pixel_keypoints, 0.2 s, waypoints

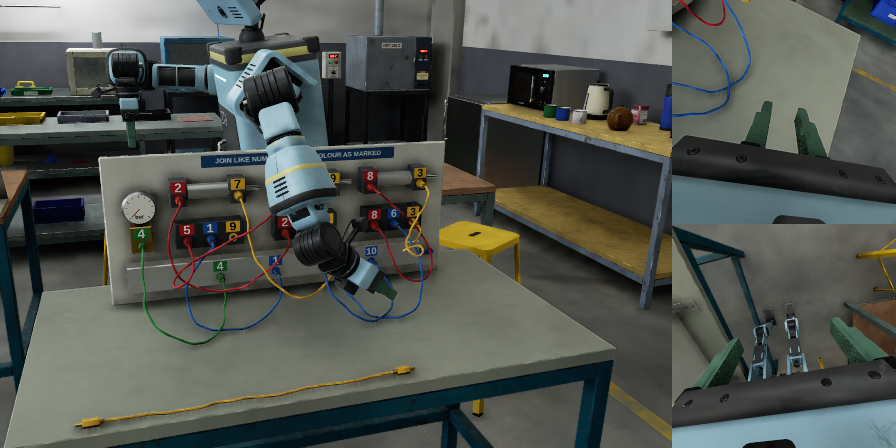R -588 -243 1879, -1 95 30, -32 -29 90, 110. L 100 136 1338, 64 47 61, 56 25 -79, 30. Base. Camera 671, 1 -95 -30

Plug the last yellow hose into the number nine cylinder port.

R293310500 L507581487554629476542615479 B500500500
